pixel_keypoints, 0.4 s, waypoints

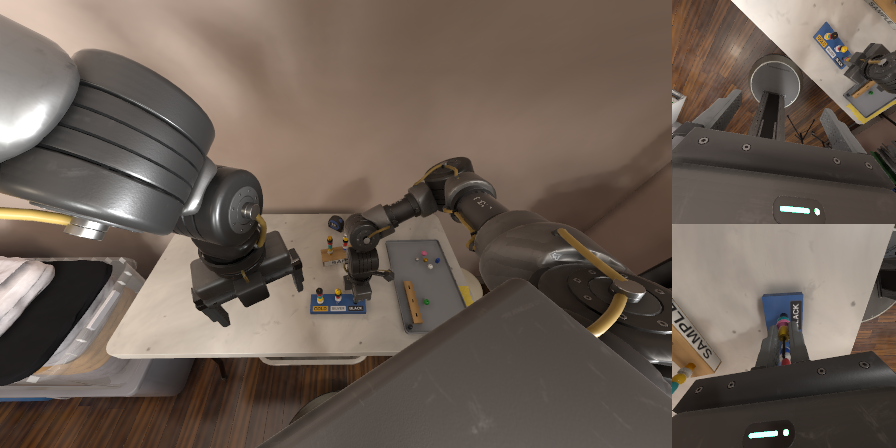R 67 233 745, 0 68 73, 18 72 -67, 14. L -117 122 365, 0 68 73, 88 -35 32, 110. Base. Camera 780, 0 -68 -73

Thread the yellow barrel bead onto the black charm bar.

R522577500518594505522615495 L404547500 B500500500
